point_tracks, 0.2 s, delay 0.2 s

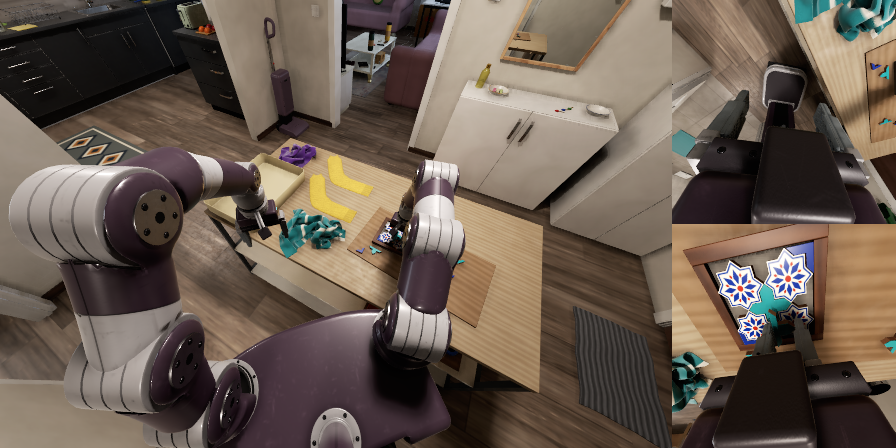R 267 57 963, 0 60 80, 86 40 -31, 29. L -198 36 647, 0 59 81, 96 -24 17, 94. Base. Camera 877, 0 -59 -81
0: (404.0, 218.9, 0.867)
1: (391.8, 233.7, 0.971)
2: (402.7, 238.6, 0.955)
10: (254.6, 208.8, 0.551)
11: (286.2, 230.8, 0.657)
12: (246.4, 240.5, 0.637)
base: (0.000, 0.000, 0.000)

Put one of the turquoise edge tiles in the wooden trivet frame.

0: (392.3, 209.8, 0.902)
1: (382.0, 225.0, 1.005)
2: (391.5, 229.3, 0.991)
10: (254.5, 208.9, 0.551)
11: (286.2, 230.9, 0.657)
12: (246.3, 240.6, 0.637)
